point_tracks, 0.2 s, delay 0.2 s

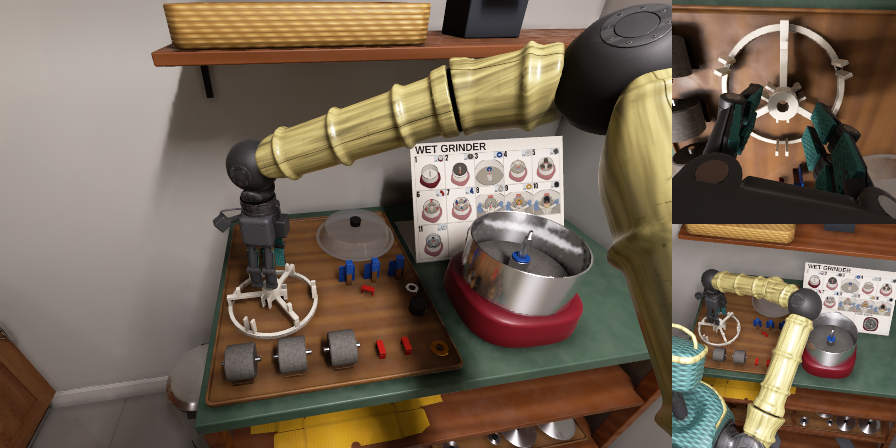R -138 93 684, 0 83 56, 11 -56 82, 56. Base. Head 8 34. Camera 566, 0 -83 -56
0: (260.5, 219.6, 0.616)
1: (262.6, 281.0, 0.653)
2: (272.9, 256.0, 0.715)
base: (0.000, 0.000, 0.000)
head: (0.138, 0.597)

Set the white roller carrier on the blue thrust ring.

0: (262.3, 233.1, 0.632)
1: (264.4, 292.3, 0.669)
2: (273.9, 267.0, 0.731)
head: (0.136, 0.597)
